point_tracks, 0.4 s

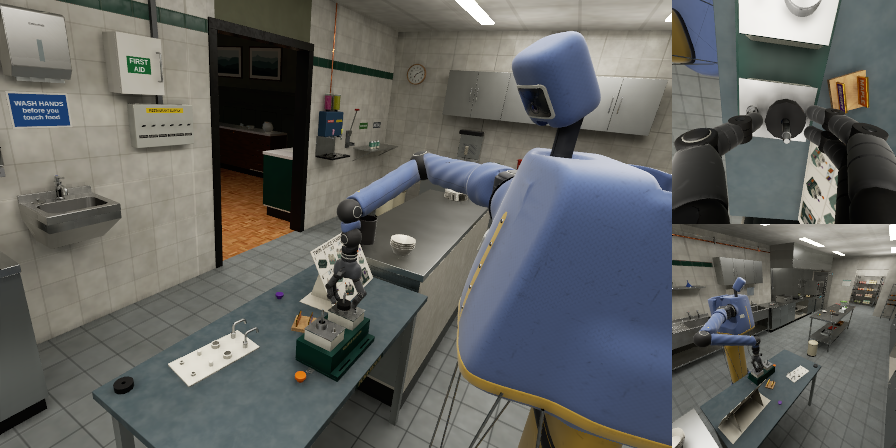R 34 295 1414, -8 94 34, -87 -23 43, 56, tips 0 -40 176, 15 39 178, -15 39 178. Base. Camera 921, 8 -94 -34
0: (346.6, 271.8, 1.373)
1: (352.6, 302.8, 1.397)
2: (335.1, 296.5, 1.430)
3: (0.000, -0.040, 0.176)
4: (0.015, 0.039, 0.178)
5: (-0.015, 0.039, 0.178)
base: (0.000, 0.000, 0.000)

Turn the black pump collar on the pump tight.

0: (346.6, 271.4, 1.375)
1: (353.6, 298.6, 1.425)
2: (333.9, 299.9, 1.405)
3: (0.000, -0.042, 0.176)
4: (0.015, 0.038, 0.178)
